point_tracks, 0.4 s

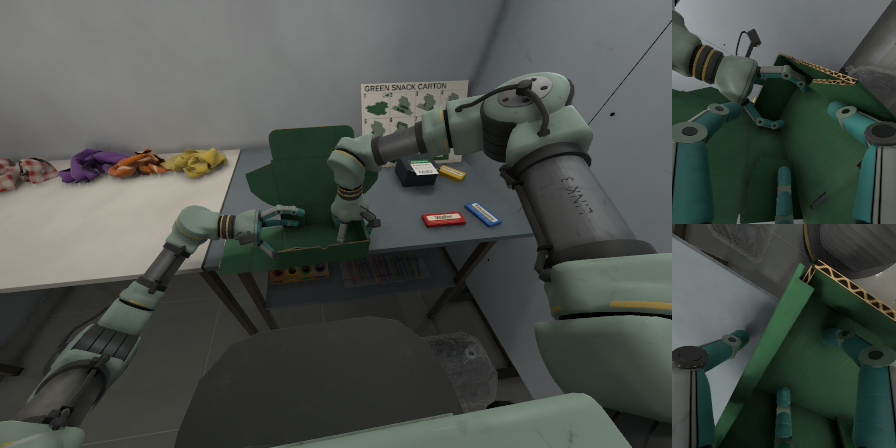R 40 28 644, 4 69 73, -99 13 -6, 92, tips 0 -52 147, 48 27 146, -48 27 146. L -105 15 593, 96 5 27, 2 97 -25, 108, tips 0 63 147, 52 -30 147, -56 -31 146. Base. Head -8 46. Camera 1303, 0 -69 -72
0: (348.8, 201.3, 0.557)
1: (367.9, 230.3, 0.647)
2: (329.4, 235.5, 0.640)
3: (0.000, -0.052, 0.147)
4: (0.048, 0.027, 0.146)
5: (-0.048, 0.027, 0.146)
10: (247.1, 226.8, 0.561)
11: (295.0, 253.0, 0.577)
12: (296.0, 205.9, 0.609)
13: (0.000, 0.063, 0.147)
14: (0.052, -0.030, 0.147)
15: (-0.056, -0.031, 0.146)
base: (0.000, 0.000, 0.000)
head: (-0.138, 0.804)

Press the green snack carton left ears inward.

0: (348.2, 205.8, 0.564)
1: (365.7, 233.8, 0.654)
2: (332.8, 238.8, 0.649)
4: (0.047, 0.030, 0.148)
5: (-0.040, 0.023, 0.147)
10: (244.8, 227.8, 0.564)
11: (292.6, 248.6, 0.583)
12: (293.5, 211.7, 0.609)
13: (0.000, 0.050, 0.147)
14: (0.041, -0.024, 0.147)
15: (-0.043, -0.025, 0.146)
